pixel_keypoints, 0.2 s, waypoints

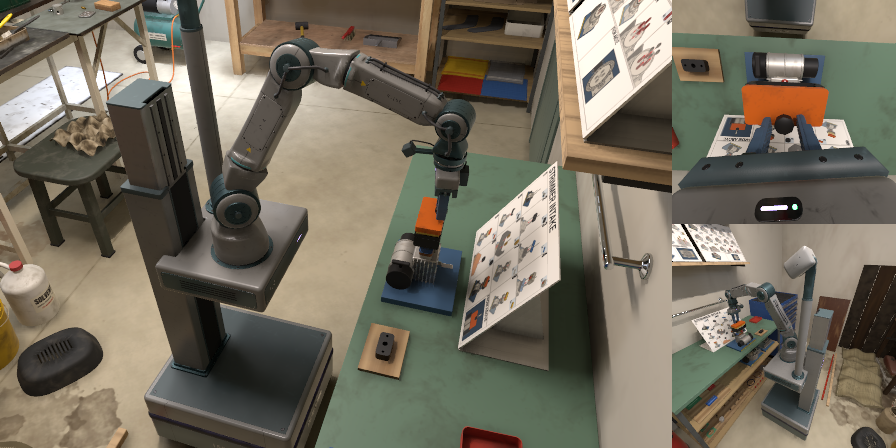R 238 -35 1240, 0 77 64, 15 -63 76, 35. Base. Camera 987, 0 -77 -63

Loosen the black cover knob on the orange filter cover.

R611410500597484504610467497
